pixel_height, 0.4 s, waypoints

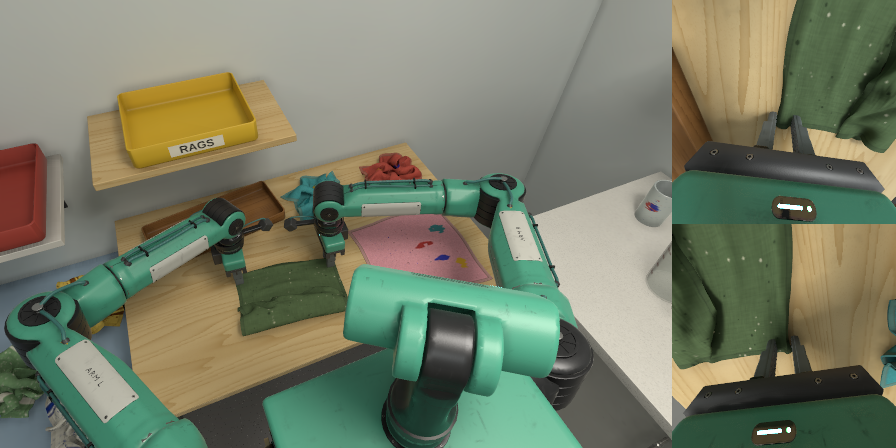R -14 907 698, -1 100 1, -30 -1 95, 22. L -239 906 643, -1 100 0, 31 0 -95, 22. Base. Camera 921, 0 74 67, 100 -1 0

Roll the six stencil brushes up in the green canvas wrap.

R328257012 L237275013 B500500500
